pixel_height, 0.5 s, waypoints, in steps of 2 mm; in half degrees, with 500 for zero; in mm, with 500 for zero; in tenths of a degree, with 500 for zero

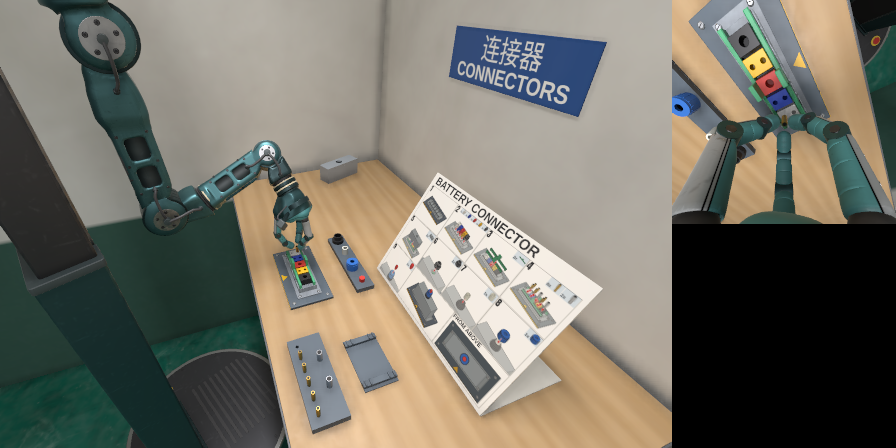R -118 557 730, 0 100 1, -77 0 64, 13, tips 0 -15 152, 13 7 152, -13 7 152. Base. Camera 1432, -1 56 83, 100 2 0

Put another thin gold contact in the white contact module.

R297284443500567501499i500500500m500500500 B500500500
